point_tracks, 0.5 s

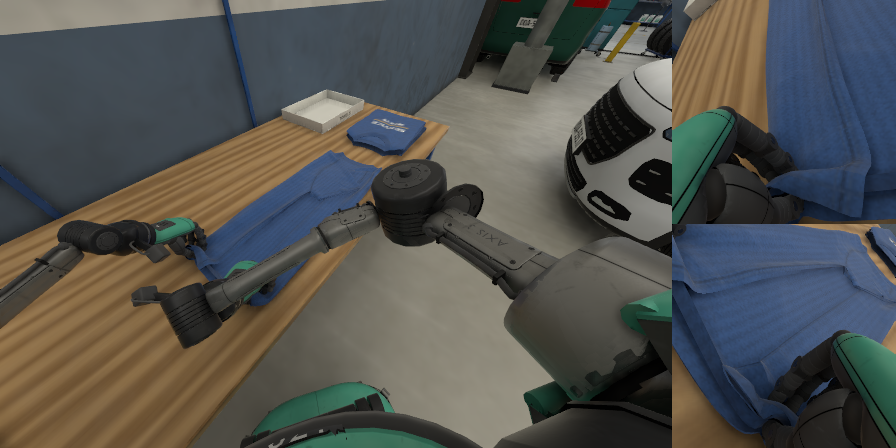R -193 156 514, -2 62 79, 15 -78 61, 11, tips 15 32 124, 21 57 125, 4 59 125, -13 54 122, -28 56 109. L -361 69 585, -1 62 79, -33 74 -59, 8, tips 14 -35 125, 21 -57 126, 4 -59 126, -13 -54 122, -28 -56 109. Base. Head -15 42. Camera 509, 3 -67 -74
0: (233.3, 266.9, 0.419)
1: (248.3, 297.8, 0.504)
2: (253.4, 284.8, 0.523)
3: (0.015, 0.032, 0.124)
4: (0.021, 0.057, 0.125)
5: (0.004, 0.059, 0.125)
6: (-0.013, 0.054, 0.122)
7: (-0.028, 0.056, 0.109)
10: (170.6, 220.6, 0.490)
11: (192.8, 253.7, 0.577)
12: (200.2, 245.0, 0.593)
13: (0.014, -0.035, 0.125)
14: (0.021, -0.057, 0.126)
15: (0.004, -0.059, 0.126)
16: (-0.013, -0.054, 0.122)
17: (-0.028, -0.056, 0.109)
base: (0.000, 0.000, 0.000)
head: (-0.263, 0.734)

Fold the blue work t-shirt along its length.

0: (234.5, 266.9, 0.424)
1: (250.0, 295.2, 0.513)
2: (253.3, 286.9, 0.525)
3: (0.015, 0.041, 0.125)
4: (0.021, 0.047, 0.125)
5: (0.004, 0.050, 0.125)
6: (-0.013, 0.047, 0.122)
7: (-0.028, 0.050, 0.109)
10: (171.8, 221.3, 0.496)
11: (195.0, 253.1, 0.584)
12: (200.2, 247.0, 0.595)
13: (0.016, -0.044, 0.124)
14: (0.021, -0.050, 0.125)
15: (0.004, -0.052, 0.125)
16: (-0.013, -0.048, 0.122)
17: (-0.028, -0.050, 0.109)
